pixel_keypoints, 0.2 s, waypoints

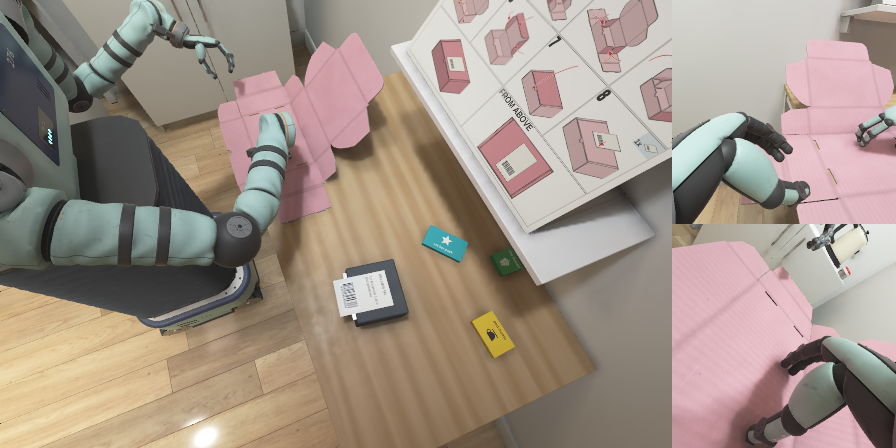R -137 -226 904, 12 34 93, -19 -91 36, 70, tips 13 -2 105, 18 81 105, 3 81 105. L -317 -423 902, 40 84 36, -84 50 -22, 34, tips 12 -16 104, 18 -63 105, 3 -63 105. Base. Camera 1506, 1 -39 -92

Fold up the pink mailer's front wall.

R437341514452400514448364511t501500500i501500500m500500500 L354219481375293504389281492t500500500i500500500m500500500 B500500500
